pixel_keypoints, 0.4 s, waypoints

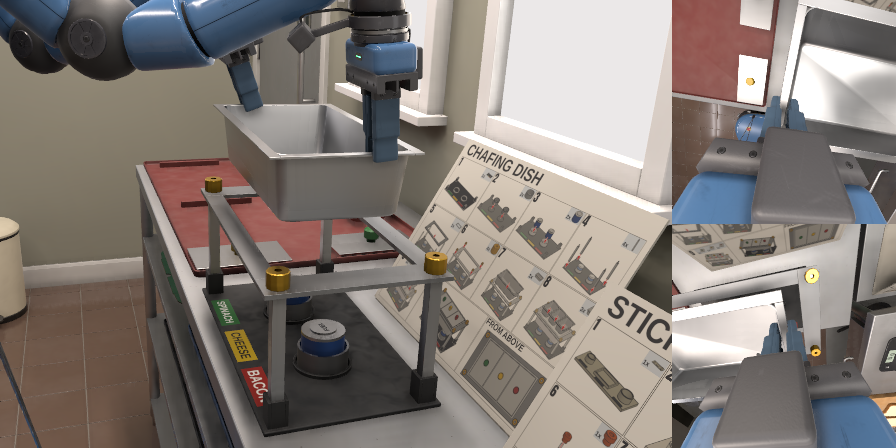R 53 -88 820, 4 93 36, 33 33 -88, 12. L -132 -191 1084, 27 85 46, 34 36 -87, 12. Base. Camera 490, 4 -95 -32

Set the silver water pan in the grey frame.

R552264467551420463558427475 L390227472418343478415339469 B499499499
